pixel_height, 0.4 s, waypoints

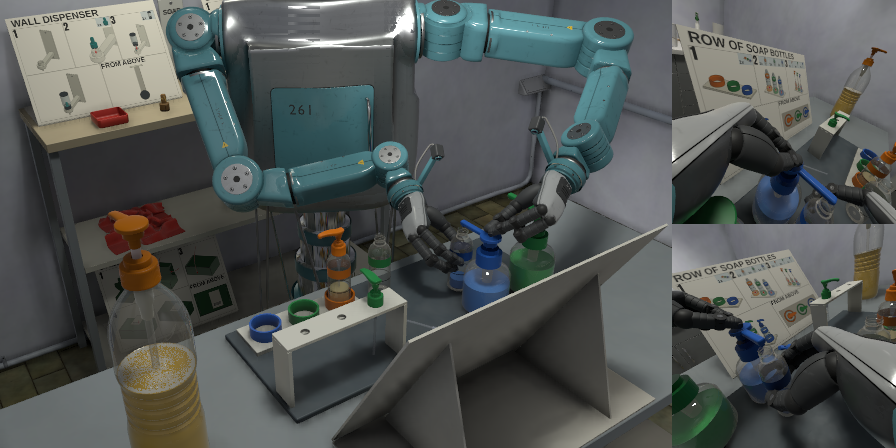R 197 631 1034, 74 55 -38, -45 -1 -89, 31, tips 14 23 124, 23 69 125, 6 69 125. L 243 554 977, -83 56 -5, -6 1 100, 0, tips 22 -37 125, 19 -46 124, 6 -44 65. Base. Camera 707, -1 48 88, 100 2 0

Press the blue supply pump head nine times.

R458255076500500500485t502524493i499487497m500487495 L494238140501500499500t497470486i503523487m500500499 B500500500
